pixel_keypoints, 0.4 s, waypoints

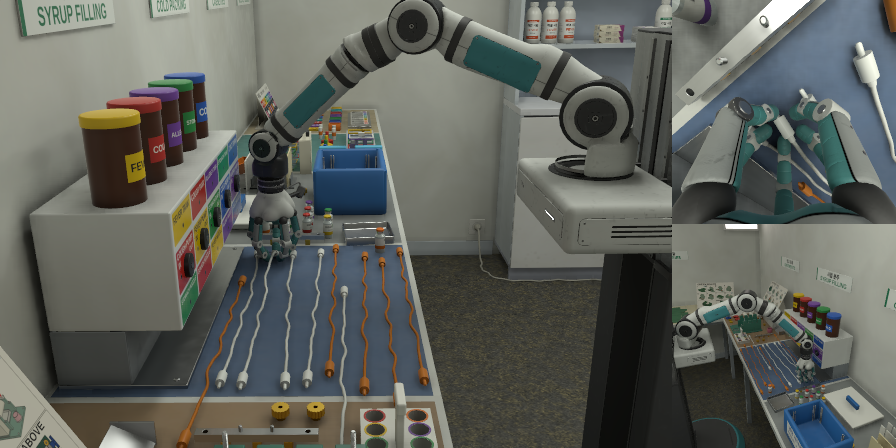R -139 64 1533, 2 93 36, -2 36 -93, 32, tips 0 -24 146, 23 -7 146, 14 19 146, -14 19 146, -22 -8 146. Base. Camera 1375, -2 -94 -33

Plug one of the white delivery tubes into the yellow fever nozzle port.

R436469498439536499437548503t500503499i497501499m498497499r502497499l503501499 B500500500
